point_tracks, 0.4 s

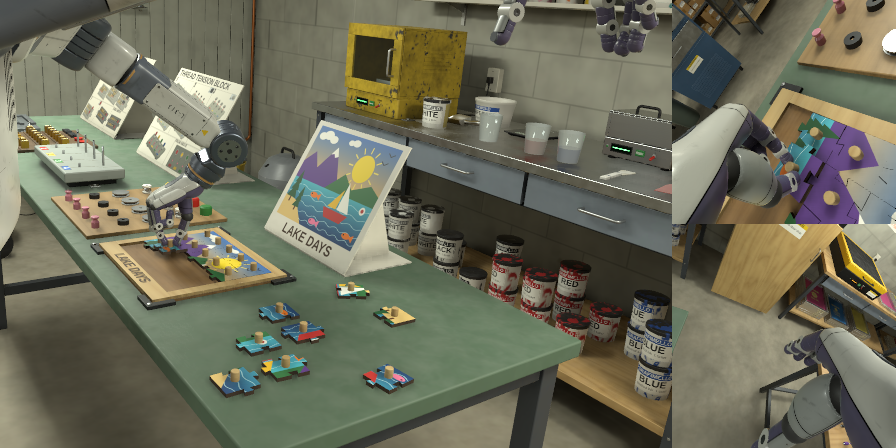R 204 -171 605, -7 95 31, 96 -1 27, 96, tips 15 -12 123, 21 106 124, 4 106 125, -13 107 122, -28 104 102. L -319 29 1271, -8 95 31, 99 5 10, 2, tips 15 -33 124, 16 -56 125, 7 -44 66, -10 -42 60, -22 -41 54. Camera 478, 7 -95 -31
0: (584.2, -110.7, 0.568)
1: (502.2, 30.5, 0.590)
2: (613.6, 38.6, 0.621)
3: (0.015, -0.012, 0.123)
4: (0.021, 0.106, 0.124)
5: (0.004, 0.106, 0.125)
6: (-0.013, 0.107, 0.122)
7: (-0.028, 0.104, 0.102)
10: (168.1, 177.4, 1.234)
11: (174.1, 238.5, 1.272)
12: (162.4, 238.0, 1.270)
13: (0.015, -0.033, 0.124)
14: (0.016, -0.056, 0.125)
15: (0.007, -0.044, 0.066)
16: (-0.010, -0.042, 0.060)
17: (-0.022, -0.041, 0.054)

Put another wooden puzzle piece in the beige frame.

0: (584.4, -110.7, 0.568)
1: (502.4, 30.6, 0.590)
2: (613.8, 38.7, 0.621)
10: (168.0, 180.1, 1.233)
11: (173.5, 240.9, 1.272)
12: (162.8, 240.4, 1.271)
13: (0.016, -0.039, 0.124)
14: (0.017, -0.051, 0.124)
15: (0.007, -0.044, 0.067)
17: (-0.021, -0.041, 0.054)
